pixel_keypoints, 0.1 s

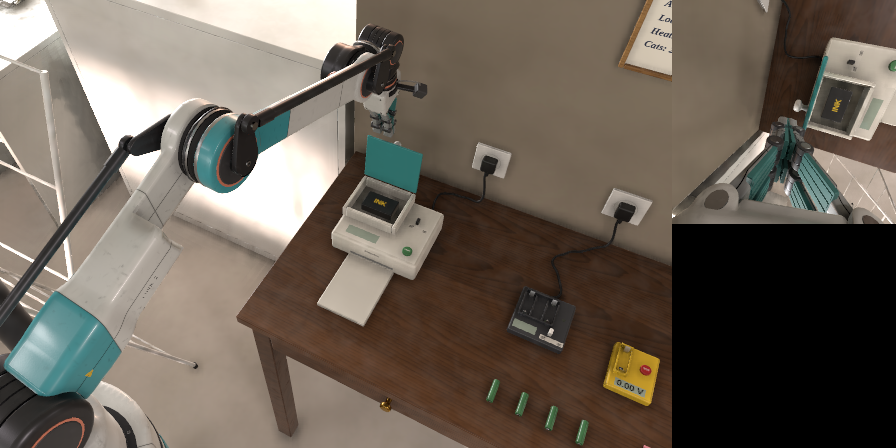R 111 -225 1347, 10 47 88, -46 80 -38, 0. Camera 1932, -1 -62 -78

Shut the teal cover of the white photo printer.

R542317504546359505542373503
